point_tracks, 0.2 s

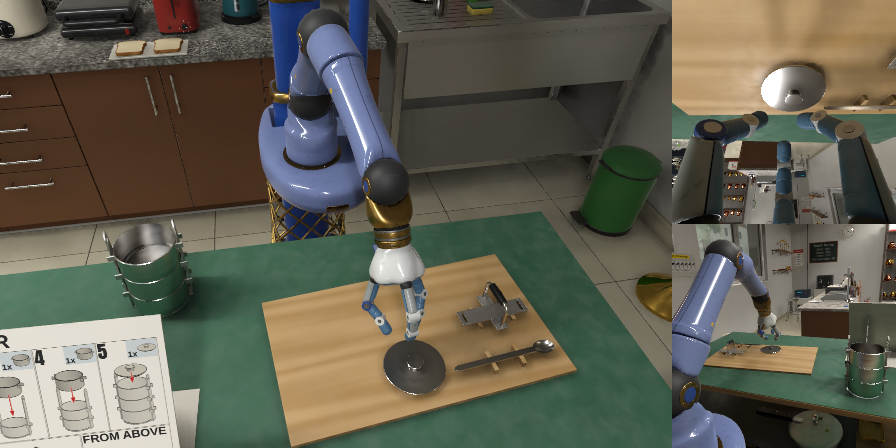R 116 175 847, 15 96 23, 95 -7 -31, 37, tips 0 -29 146, 22 13 145, -22 13 145. Base. Camera 800, 0 -74 -67
0: (394.6, 259.3, 0.820)
1: (386.7, 326.2, 0.856)
2: (419.7, 326.0, 0.838)
3: (0.000, -0.029, 0.146)
4: (0.022, 0.013, 0.145)
5: (-0.022, 0.013, 0.145)
base: (0.000, 0.000, 0.000)

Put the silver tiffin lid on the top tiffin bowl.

0: (405.5, 266.5, 0.822)
1: (395.4, 333.0, 0.859)
2: (432.6, 332.8, 0.840)
3: (0.000, -0.031, 0.147)
4: (0.026, 0.015, 0.146)
5: (-0.025, 0.015, 0.147)
